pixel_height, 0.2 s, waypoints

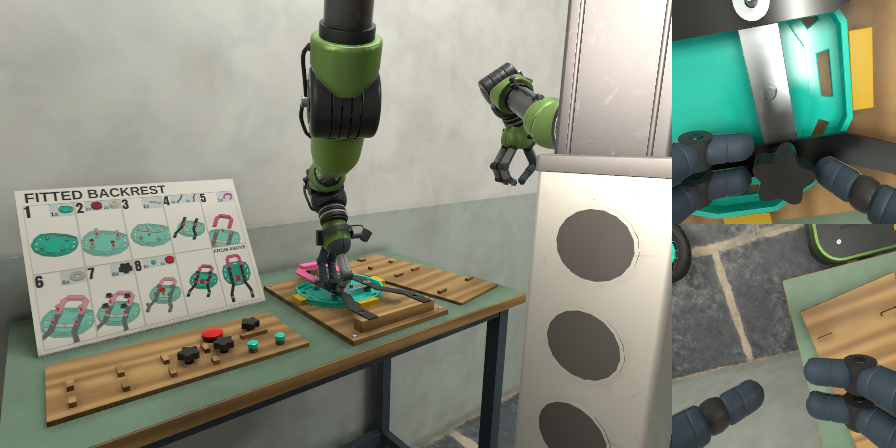R 429 104 1023, 0 100 0, -90 0 -44, 23, tips 0 -20 129, 12 20 131, -12 20 131. L -2 315 880, -1 100 0, 35 0 -94, 36, tips 0 27 129, 12 -26 131, -12 -27 131. Base. Camera 355, 0 19 98, 100 0 0

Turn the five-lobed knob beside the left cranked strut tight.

R515184251500500500499t500500500i500499500m500499500 L335288040500427500501t500500500i500500500m500500500 B500500500
